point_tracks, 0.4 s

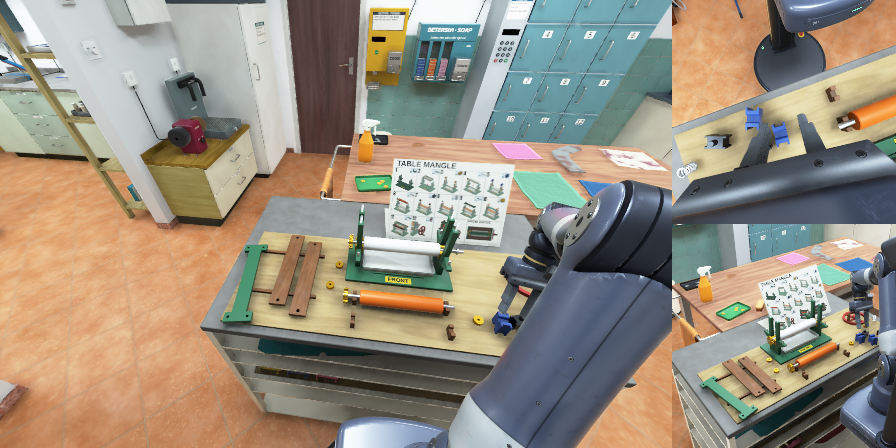R 417 202 598, -20 92 33, -97 -24 8, 40. Base. Camera 662, 0 -75 -66
0: (537.4, 264.8, 0.559)
1: (526.8, 312.8, 0.596)
2: (500.4, 305.9, 0.601)
base: (0.000, 0.000, 0.000)

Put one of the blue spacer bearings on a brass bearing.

0: (560.9, 272.8, 0.571)
1: (552.6, 323.8, 0.592)
2: (522.9, 312.5, 0.613)
